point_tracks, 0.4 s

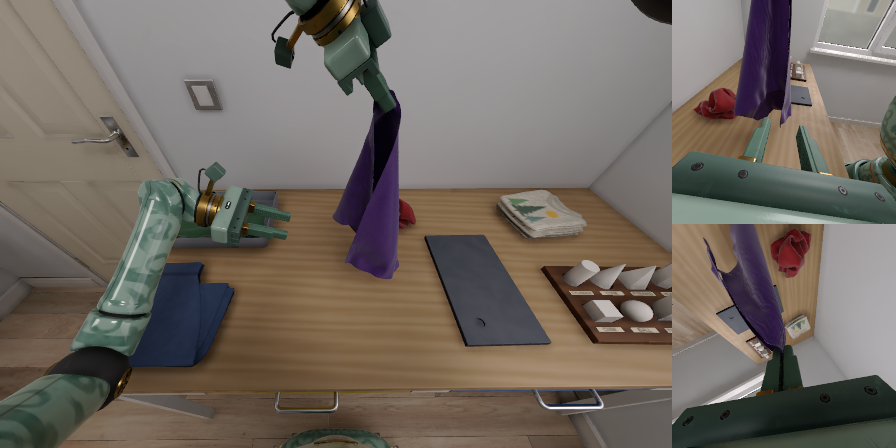R 76 -188 352, 61 35 71, -1 -89 45, 2. L -109 2 478, 94 22 26, 0 78 -63, 36. Base. Head 0 46. Camera 598, 0 -70 -72
0: (337.7, 22.6, 0.267)
1: (386.1, 103.8, 0.347)
2: (384.6, 94.3, 0.357)
10: (219.7, 210.7, 0.446)
11: (280.0, 235.2, 0.460)
12: (284.0, 213.9, 0.495)
base: (0.000, 0.000, 0.000)
head: (-0.001, 0.800)

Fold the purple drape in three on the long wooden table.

0: (337.7, 22.5, 0.266)
1: (386.1, 103.8, 0.347)
2: (384.6, 94.3, 0.356)
10: (219.8, 210.7, 0.446)
11: (280.1, 235.2, 0.460)
12: (284.1, 213.9, 0.495)
